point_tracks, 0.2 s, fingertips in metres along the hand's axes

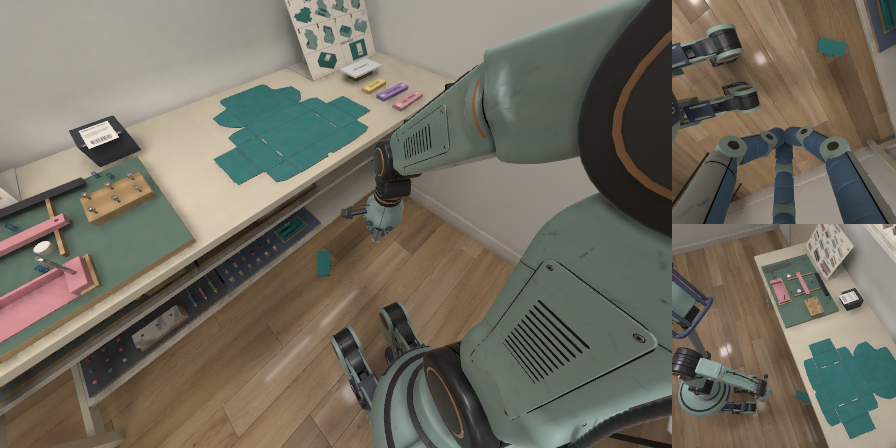R 111 26 607, 0 56 83, 30 -79 54, 0, tips 0 -7 146, 7 4 147, -7 4 147. Base. Head -26 56. Camera 1247, 0 -56 -83
0: (384.0, 204.8, 0.508)
1: (375.2, 235.8, 0.602)
2: (376.7, 229.8, 0.612)
3 thumb: (0.000, -0.007, 0.146)
4 index: (0.007, 0.004, 0.147)
5 middle: (-0.007, 0.004, 0.147)
base: (0.000, 0.000, 0.000)
head: (-0.453, 0.974)

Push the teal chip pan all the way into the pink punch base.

0: (381.6, 205.5, 0.515)
1: (373.2, 236.0, 0.608)
2: (374.8, 230.1, 0.619)
3 thumb: (0.000, -0.004, 0.144)
4 index: (0.002, 0.002, 0.145)
5 middle: (-0.002, 0.002, 0.144)
